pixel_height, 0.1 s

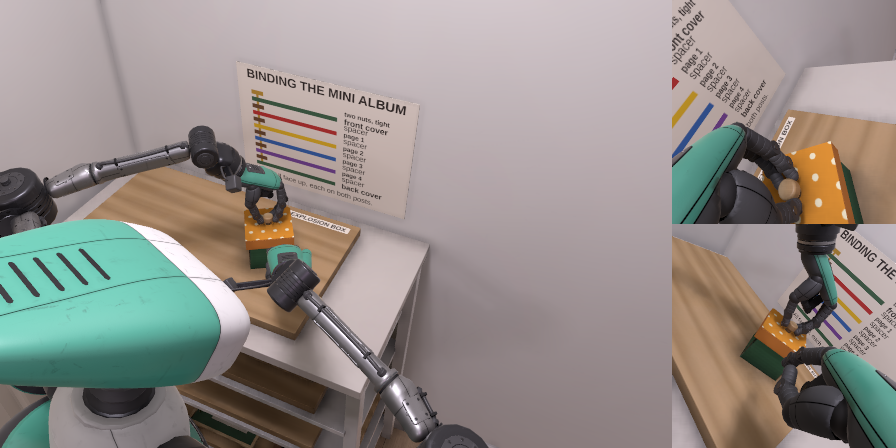R -83 803 730, -4 97 25, -13 -25 96, 0, tips 32 78 94, 29 110 122, 6 40 64, -10 38 59, -22 38 54. L -123 795 919, 3 100 -2, -89 2 -46, 14, tips 15 -31 124, 24 -60 126, 6 -59 125, -10 -43 56, -22 -42 51. Base. Camera 925, 2 66 75, 100 -2 0

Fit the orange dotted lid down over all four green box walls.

R280284122t500500500i500500500m500500500r500500500l500500500 L267215130500500500498t500501500i500499500m500499500r500500500l500500500 B500500500
